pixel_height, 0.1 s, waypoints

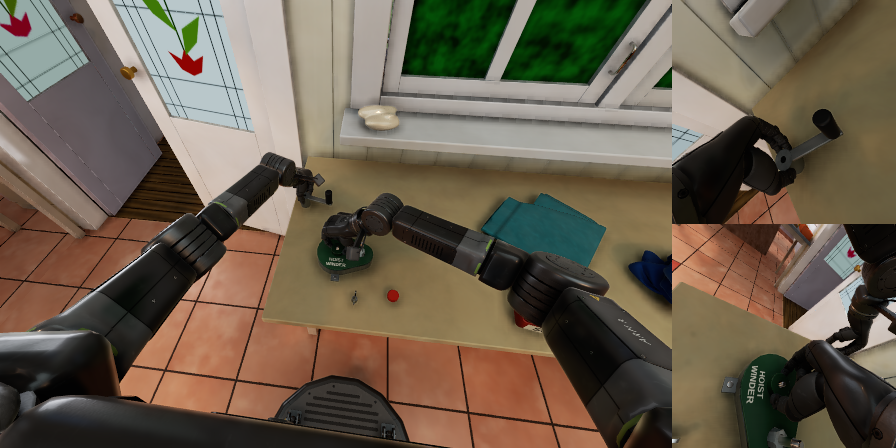R 3 628 409, 2 100 4, -88 0 48, 17, tips 15 24 124, 15 67 125, 6 45 62, -10 43 55, -22 42 50. L -101 640 615, 0 100 0, -29 0 -96, 24, tips 14 -27 124, 23 -65 125, 7 -66 125, -10 -43 56, -22 -42 51. Base. Head 7 51. Camera 679, 0 79 62, 100 0 0

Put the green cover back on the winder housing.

R336248044499499500484t504539483i507462481m500500500r500500500l500500500 L304196039500499500485t504471490i498513496m499515494r500501500l501500501 B500500500 E496500
